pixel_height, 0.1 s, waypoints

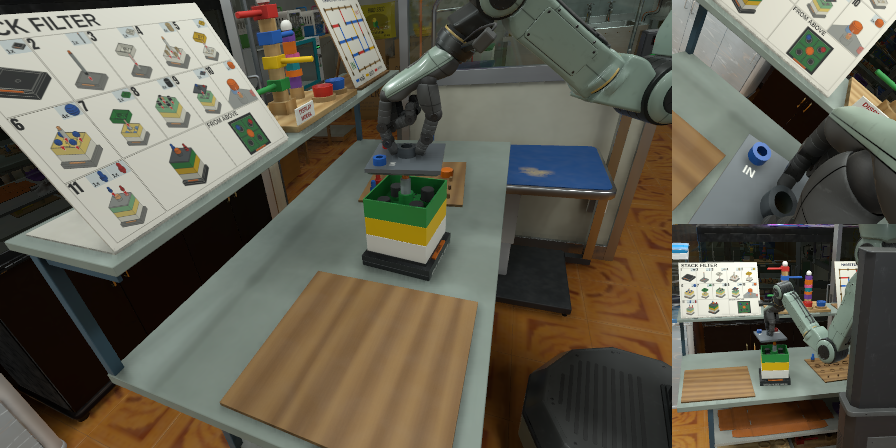R 103 229 644, -3 100 0, -95 -3 32, 15, tips 20 34 148, 20 81 150, 8 54 76, -13 52 68. Base. Camera 494, -6 50 86, 99 12 0

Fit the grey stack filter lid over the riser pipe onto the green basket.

R405140269501509500486t502515496i502485496m500499500r500499500 B500500500
